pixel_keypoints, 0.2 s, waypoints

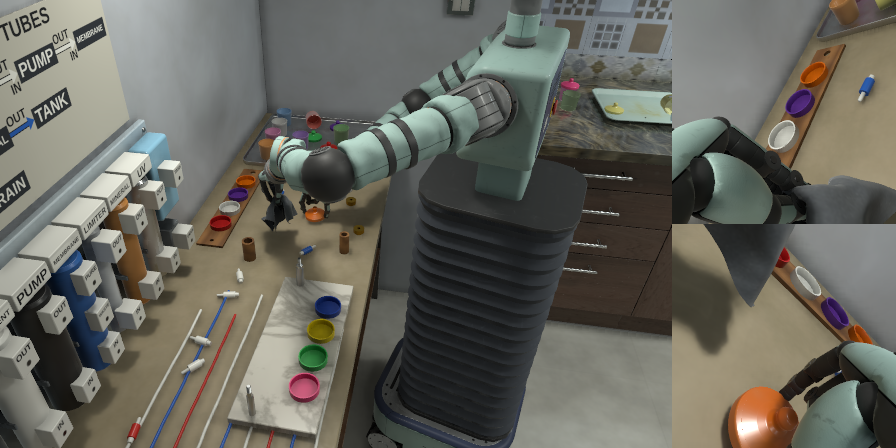R -57 -32 1477, 0 81 59, -94 -20 29, 33, tips 13 8 105, 13 70 105, 5 37 53. L -153 -62 1344, 7 76 65, 72 41 -55, 0, tips 14 -33 105, 22 -40 105, 5 -39 105. Base. Camera 1727, 0 -81 -59

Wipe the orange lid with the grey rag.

R478429507485488507473483504t500513499i501487499m500500500 L431402501441464500436460500t503468483i494513493m498514491 B500500500
